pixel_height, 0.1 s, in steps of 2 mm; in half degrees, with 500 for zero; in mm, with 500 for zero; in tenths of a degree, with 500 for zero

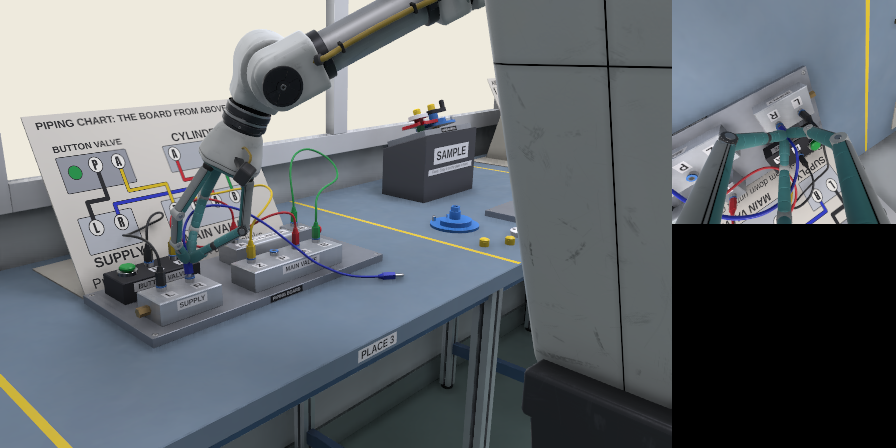R -203 300 828, -40 91 7, -90 -41 15, 0, tips 0 -2 197, 7 5 199, -7 5 199. Base. Camera 1187, 0 29 96, 100 -1 0

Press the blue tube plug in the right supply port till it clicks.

R194266435500501498515t500511495i479486490m522486490 B500500500
